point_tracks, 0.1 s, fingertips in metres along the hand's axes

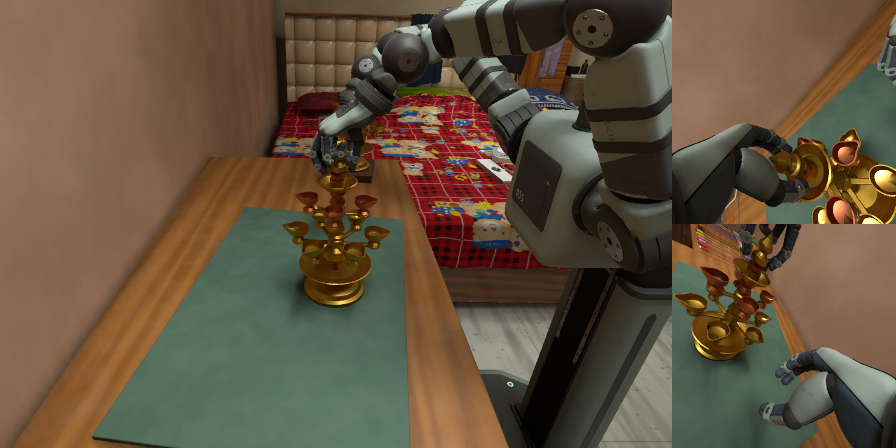R 8 -140 925, 7 92 39, -83 27 -49, 35, tips 13 16 104, 20 63 105, 5 63 105, -8 34 55. L 3 -100 717, -2 87 50, 100 -1 6, 36, tips 13 -15 104, 20 -63 105, 5 -63 105, -8 -34 55. Base. Camera 547, 2 -87 -50
0: (334.6, 103.9, 0.878)
1: (348.5, 157.2, 0.938)
2: (328.1, 162.1, 0.911)
3 thumb: (0.013, 0.016, 0.104)
4 index: (0.020, 0.063, 0.105)
5 middle: (0.005, 0.063, 0.105)
6 ring: (-0.008, 0.034, 0.055)
10: (338.2, 93.6, 0.658)
11: (352.8, 164.9, 0.719)
12: (320.5, 165.0, 0.716)
13 thumb: (0.013, -0.015, 0.104)
14 index: (0.020, -0.063, 0.105)
15 middle: (0.005, -0.063, 0.105)
16 ring: (-0.008, -0.034, 0.055)
base: (0.000, 0.000, 0.000)

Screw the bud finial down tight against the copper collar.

0: (334.5, 103.9, 0.878)
1: (348.5, 157.2, 0.938)
2: (328.0, 162.2, 0.911)
3 thumb: (0.013, 0.015, 0.104)
4 index: (0.020, 0.062, 0.105)
5 middle: (0.005, 0.063, 0.106)
10: (338.1, 94.2, 0.657)
11: (350.2, 163.2, 0.728)
12: (322.3, 167.9, 0.707)
13 thumb: (0.013, -0.017, 0.104)
14 index: (0.020, -0.061, 0.105)
15 middle: (0.006, -0.060, 0.105)
16 ring: (-0.008, -0.033, 0.055)
